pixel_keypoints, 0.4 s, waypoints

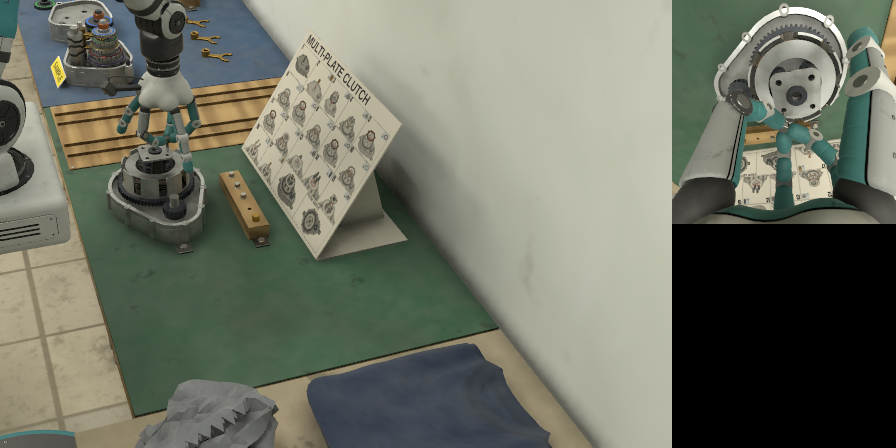R -319 -155 1751, -6 81 58, 65 -41 64, 8, tips 0 -12 132, 95 -31 143, 7 10 132, -7 10 132, -94 -31 143. Base. Camera 1859, 6 -81 -58

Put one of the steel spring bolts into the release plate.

R329294504328382503336378501t500503498i500500500m498498498r502498498l500500500 B500500500
